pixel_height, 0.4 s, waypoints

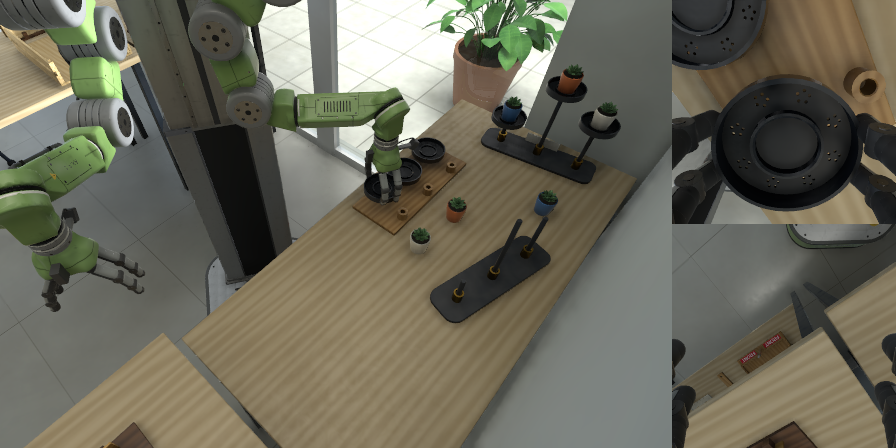R -460 689 397, 0 100 0, 97 0 23, 126, tips 18 -74 147, 18 74 147, -18 74 147, -18 -74 147. L 105 849 798, 0 100 0, 31 0 -95, 85, tips 19 53 147, 18 -48 147, -18 -48 147, -18 52 146. Base. Camera 930, -2 79 62, 100 2 0

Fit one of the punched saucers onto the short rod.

R097287241 L428196121500500500485t500486500i500527498m500527498r500469498 B500500500
